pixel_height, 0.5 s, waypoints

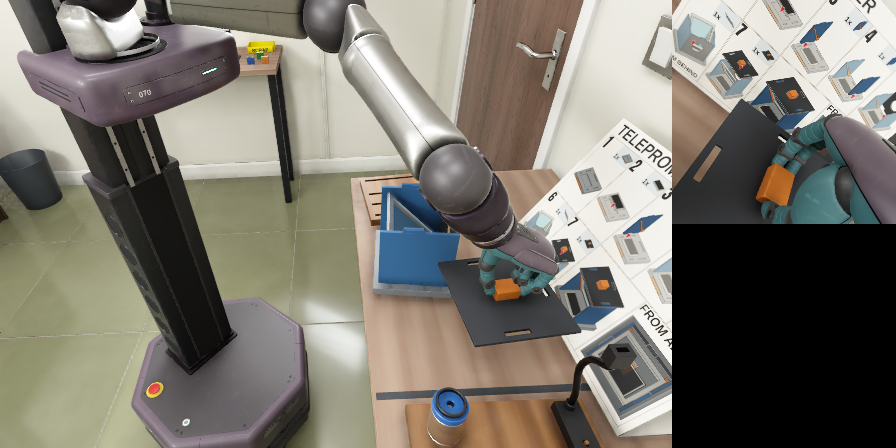R 233 456 409, 0 100 0, 99 0 12, 30, tips 15 23 124, 23 68 125, 6 68 125, -10 42 57, -22 41 51. Base. Camera 592, -2 63 78, 100 4 0

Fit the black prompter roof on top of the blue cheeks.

R469213208500513501485t503525492i498486496m499488496r499500500l500501499 B500500500
